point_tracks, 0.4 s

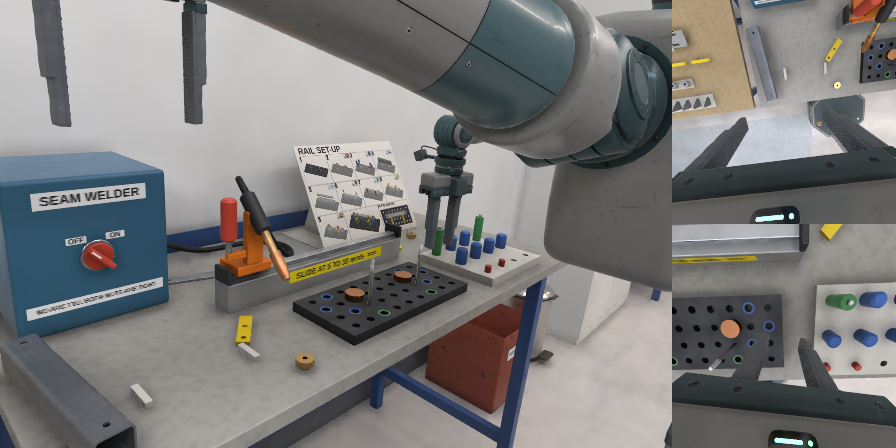R 246 42 1142, -7 96 28, 82 -11 56, 51. L -214 -117 507, -6 96 28, 71 -16 69, 128. Base. Camera 444, 6 -96 -28
0: (444.7, 191.4, 1.108)
1: (427.4, 242.5, 1.123)
2: (448.3, 238.7, 1.162)
10: (125.0, -12.3, 0.473)
11: (195.7, 112.0, 0.558)
12: (54.6, 112.1, 0.456)
base: (0.000, 0.000, 0.000)

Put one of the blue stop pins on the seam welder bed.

0: (472.0, 183.6, 1.164)
1: (455.5, 232.4, 1.179)
2: (474.5, 229.0, 1.218)
10: (125.0, -12.3, 0.473)
11: (195.5, 112.2, 0.558)
12: (54.4, 112.1, 0.455)
